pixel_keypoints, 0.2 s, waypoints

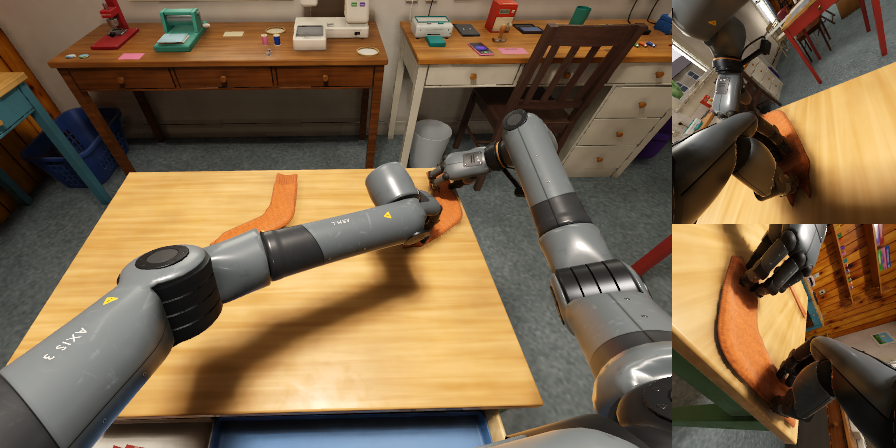R 284 -101 815, -8 27 96, -100 -8 -6, 24, tips 16 26 124, 25 67 125, 6 66 125, -13 40 67. L 182 17 712, -2 59 81, -81 46 -36, 28, tips 16 -22 124, 25 -68 125, 6 -66 125, -13 -40 67. Base. Head -12 49. Camera 679, 0 -66 -75

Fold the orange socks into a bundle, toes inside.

R629411504613443503600440504t501506500i500495500m500495500r500500499 L592459510574516511585504505t501493500i499506500m500506500r500500500 B500500500
